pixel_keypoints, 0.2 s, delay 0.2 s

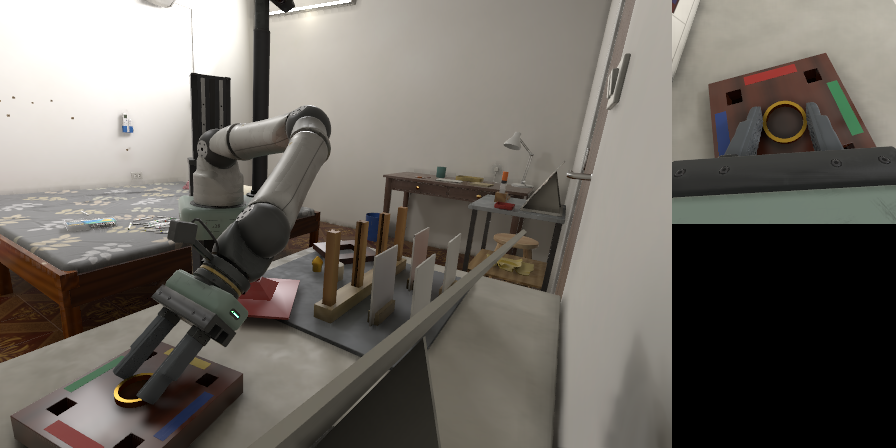R -216 170 388, -51 72 -47, -81 -20 56, 45. Base. Camera 320, 7 -97 -25

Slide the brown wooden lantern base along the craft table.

R371586542330731547296708505 B500500500
